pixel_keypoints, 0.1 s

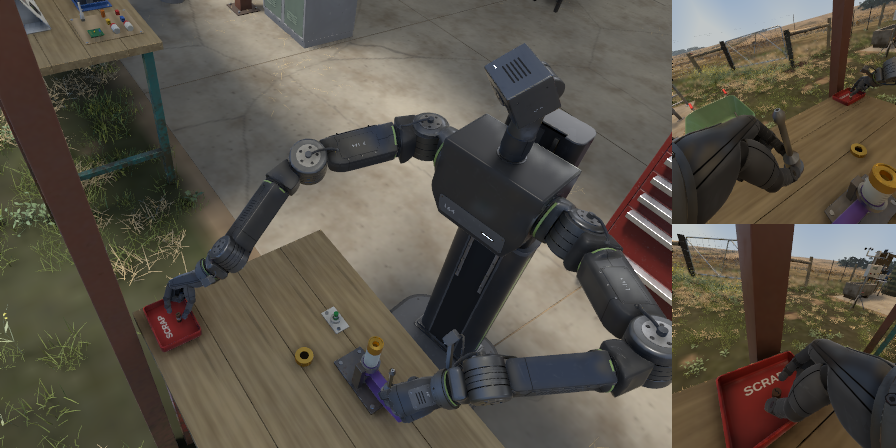R -384 210 1244, -25 94 24, -95 -29 15, 17, tips 13 17 105, 13 57 106, 6 37 58, -8 34 50, -18 34 45. L 101 310 957, -27 27 92, 90 -25 34, 7, tips 15 -26 104, 13 -53 106, 6 -38 53, -8 -36 47, -18 -35 43. Base. Camera 1930, 9 -67 -73

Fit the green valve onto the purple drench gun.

R349546481350621481334613481t500501500i500503499m500500504r500500504l500500501 L580751500558745499549750501t500489497i502513496m500500501r500500500l501501501 B500500500
